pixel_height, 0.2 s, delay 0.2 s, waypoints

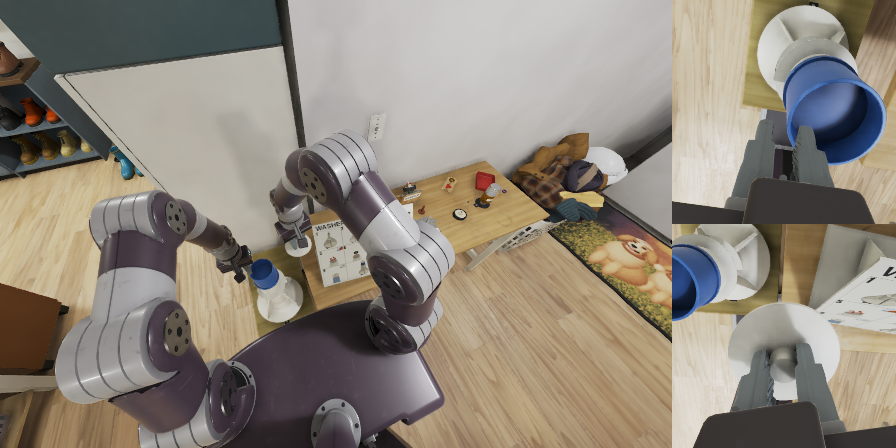R -126 641 373, -1 100 0, 80 1 59, 21. L -318 736 313, 0 100 1, 93 -1 37, 18. Base. Camera 949, 0 82 57, 100 0 0

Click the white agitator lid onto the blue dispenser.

R286246293500500500495 L223284184499500500500 B500501500
